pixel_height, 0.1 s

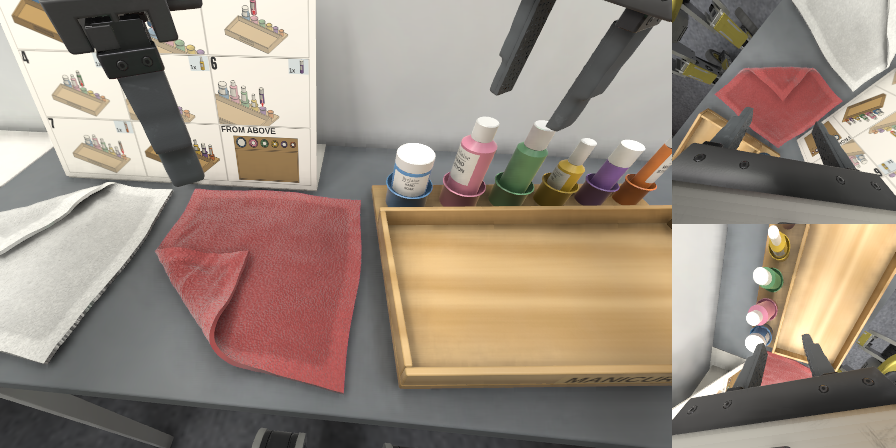R 165 108 247, 0 99 11, 48 10 -87, 49. L -124 119 205, 0 100 0, -48 0 88, 83. Base. Head 6 47. Camera 300, 0 73 68, 100 0 0

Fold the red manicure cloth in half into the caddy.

R534093192 L189174143500485500497 E499500
